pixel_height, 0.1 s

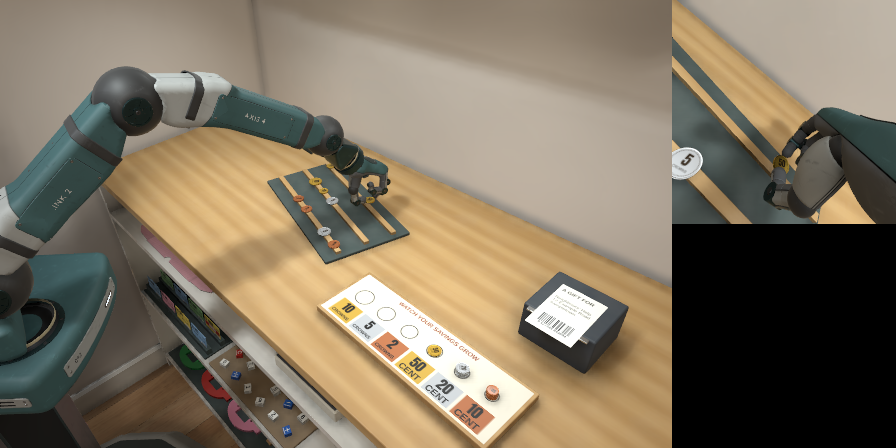R 38 655 954, 0 100 0, 84 0 54, 8, tips 18 30 107, 18 63 108, 6 44 68. Camera 694, -3 60 80, 100 6 0

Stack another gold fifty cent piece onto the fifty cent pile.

R375210044500508500492t500505498i501493497m500500498
